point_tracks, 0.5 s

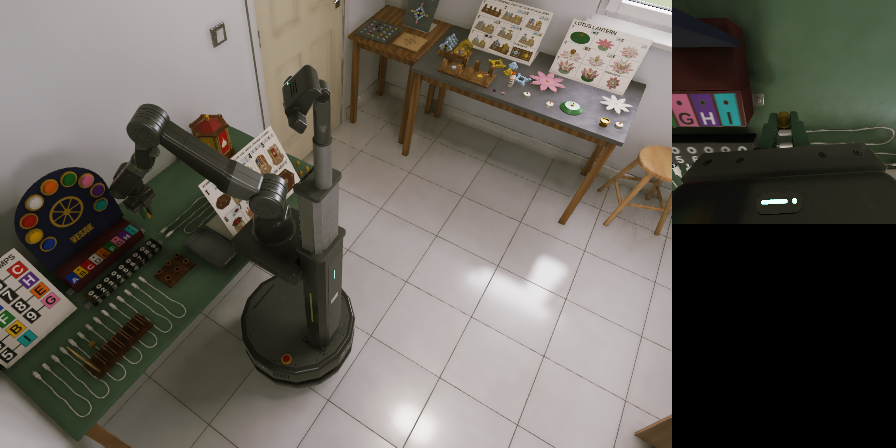R -766 -40 1812, -1 62 78, 49 -68 55, 17. Base. Camera 1469, 1 -62 -78
0: (136.4, 193.2, 1.718)
1: (143.1, 216.2, 1.802)
2: (149.7, 210.1, 1.823)
base: (0.000, 0.000, 0.000)

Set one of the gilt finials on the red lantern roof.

0: (147.2, 158.3, 1.724)
1: (154.9, 181.5, 1.813)
2: (158.3, 178.4, 1.824)
